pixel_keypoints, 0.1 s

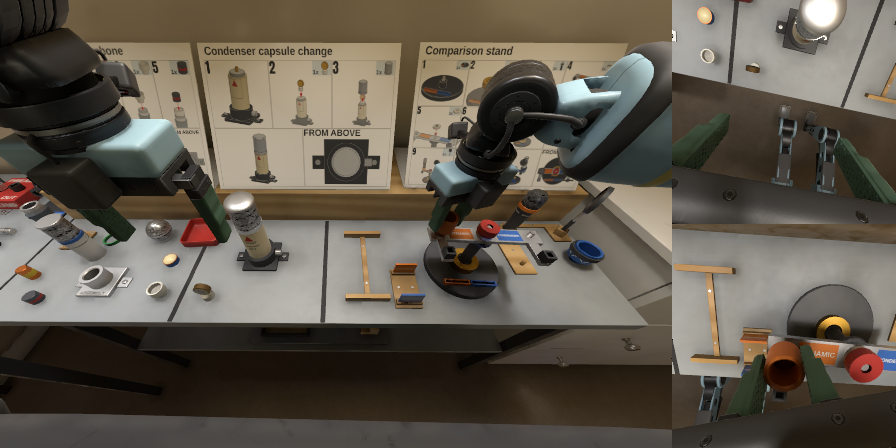R 204 -5 416, -1 65 76, 96 -21 19, 35. L -195 7 265, 0 66 75, 100 1 -2, 110. Base. Head 1 49. Camera 466, 0 -66 -75

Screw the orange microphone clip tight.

R639413501594491520622498479 L251362502 B500500500 E501500
